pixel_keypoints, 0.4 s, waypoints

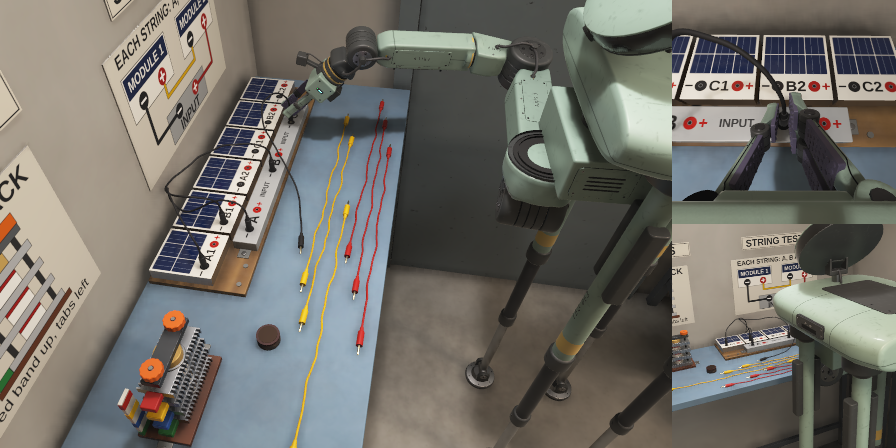R -112 -286 1255, -68 40 61, 17 -73 67, 11. Camera 806, -1 -68 -74

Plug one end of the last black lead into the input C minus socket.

R486297512454341514456334509
